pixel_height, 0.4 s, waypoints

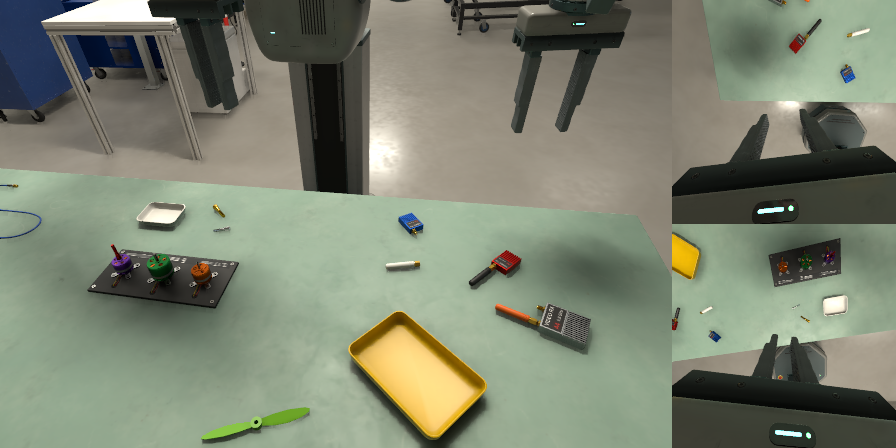R -188 245 603, 5 100 -2, -87 5 50, 24. L 308 308 600, 0 100 1, -100 0 3, 58. Camera 481, -3 64 77, 100 5 0

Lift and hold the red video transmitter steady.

R239106225500554486500 L529190111499450500500
